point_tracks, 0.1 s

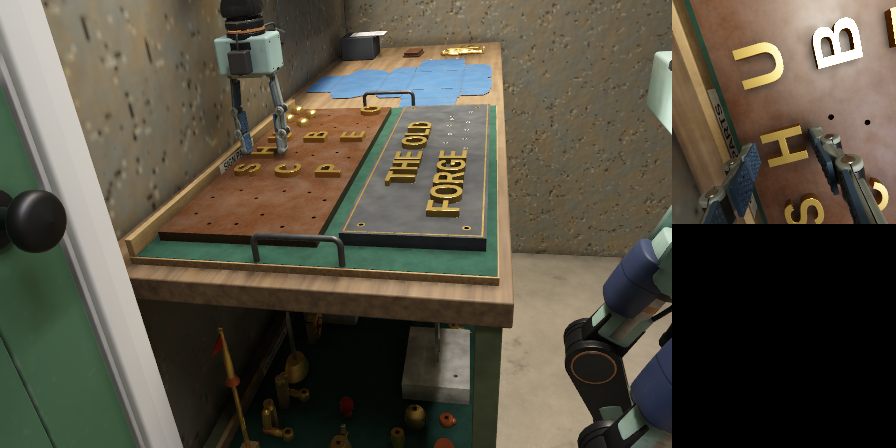R -130 -148 973, 9 89 45, 96 4 -27, 55. Base. Camera 1202, -9 -89 -46
0: (251.5, 72.2, 0.919)
1: (243.1, 140.1, 0.983)
2: (282.2, 140.0, 0.963)
base: (0.000, 0.000, 0.000)

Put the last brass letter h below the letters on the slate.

0: (251.9, 74.0, 0.920)
1: (243.3, 141.7, 0.985)
2: (282.4, 141.6, 0.965)
